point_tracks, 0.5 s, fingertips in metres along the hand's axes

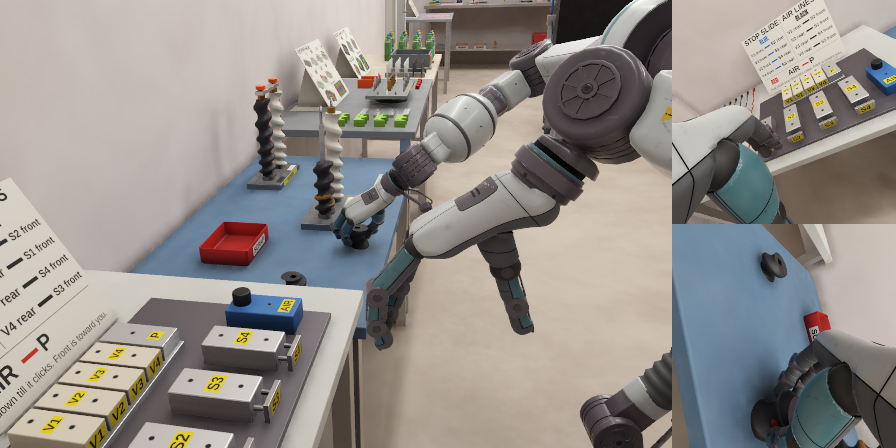R 53 30 1503, -14 59 79, -94 17 -30, 37, tips 21 27 153, 33 83 154, 9 87 155. L 120 101 595, 4 92 40, 100 -3 -2, 119, tips 22 14 152, 30 -130 154, 6 -130 154. Base. Camera 664, -4 -92 -40
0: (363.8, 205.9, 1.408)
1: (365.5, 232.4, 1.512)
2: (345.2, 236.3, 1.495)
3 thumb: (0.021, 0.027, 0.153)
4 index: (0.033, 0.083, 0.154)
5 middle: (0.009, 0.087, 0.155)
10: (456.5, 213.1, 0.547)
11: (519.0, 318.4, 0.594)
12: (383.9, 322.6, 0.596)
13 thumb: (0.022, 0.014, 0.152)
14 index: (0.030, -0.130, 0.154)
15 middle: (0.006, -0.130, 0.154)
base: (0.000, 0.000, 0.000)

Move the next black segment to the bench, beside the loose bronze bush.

0: (363.8, 205.9, 1.409)
1: (366.9, 232.2, 1.513)
2: (343.8, 236.5, 1.494)
3 thumb: (0.021, 0.023, 0.153)
4 index: (0.034, 0.087, 0.154)
5 middle: (0.009, 0.092, 0.155)
10: (456.8, 213.2, 0.547)
11: (519.3, 318.6, 0.593)
12: (384.1, 322.7, 0.596)
